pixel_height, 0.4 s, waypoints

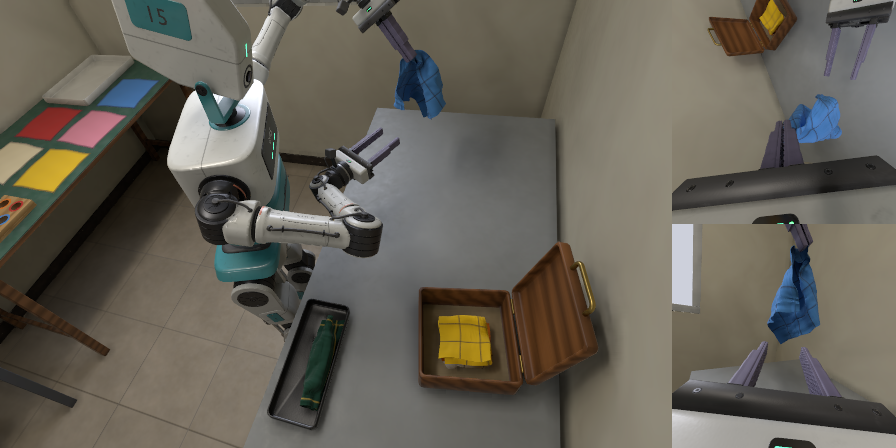R 40 788 948, 76 -8 64, 64 -1 -77, 60. L 112 563 995, 54 76 -36, -63 65 43, 2. Base. Camera 1052, -11 77 62, 99 15 0

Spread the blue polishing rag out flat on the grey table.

L405054488500519500498 B500500500
